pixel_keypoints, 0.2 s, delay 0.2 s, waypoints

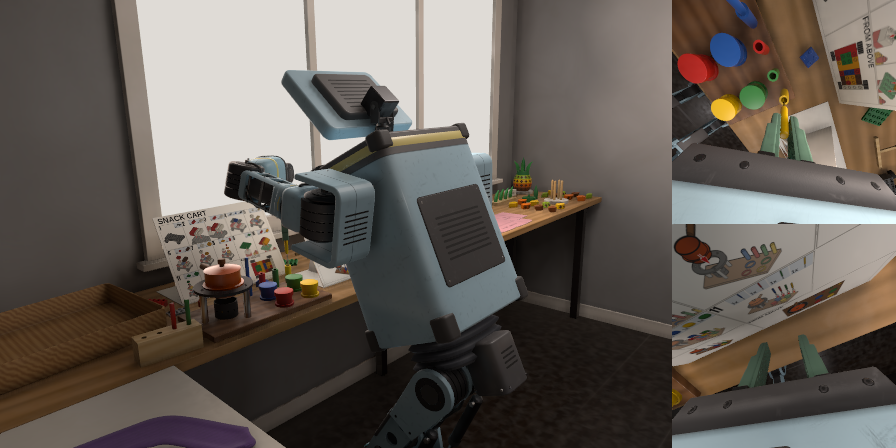R 145 74 1821, 4 98 22, 86 -14 48, 40. L -168 41 1665, 5 98 22, -10 -21 97, 11. Base. Camera 584, -4 -97 -22

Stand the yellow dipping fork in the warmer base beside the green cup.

R538481500532531500546527500 L447478504450529502450531507 B500500500
